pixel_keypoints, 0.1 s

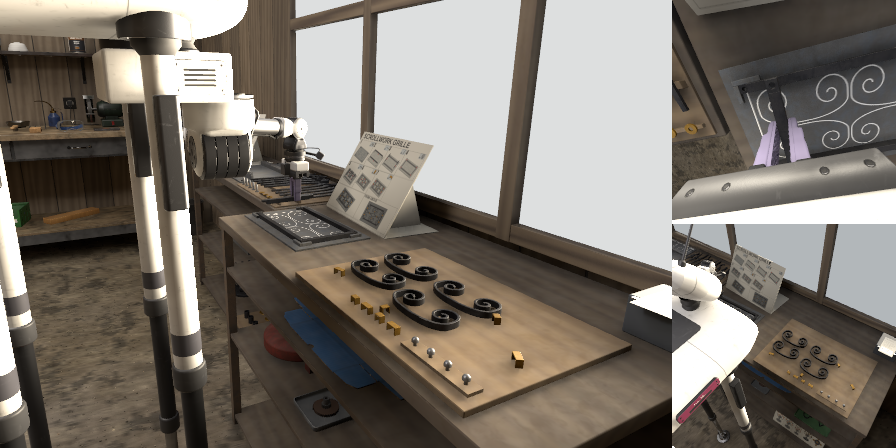R -134 -91 1596, -1 96 28, 50 25 -83, 14. Base. Camera 434, 1 -96 -28

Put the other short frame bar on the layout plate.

R452406522452458518454460525 B500500500
